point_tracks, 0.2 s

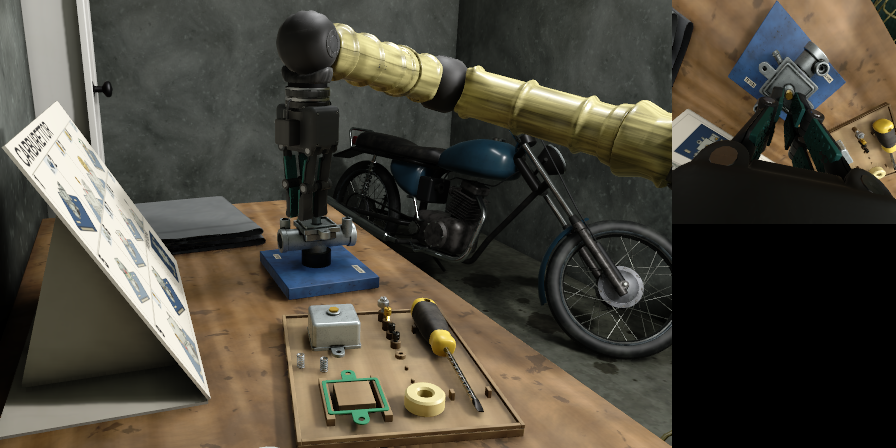R -44 -29 892, -2 96 28, 72 21 -66, 13. Camera 1164, 1 -96 -28
0: (306.4, 123.0, 0.858)
1: (298.4, 201.9, 0.903)
2: (313.5, 206.0, 0.881)

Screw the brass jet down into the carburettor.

0: (306.3, 122.4, 0.858)
1: (301.1, 202.1, 0.899)
2: (310.3, 204.6, 0.885)
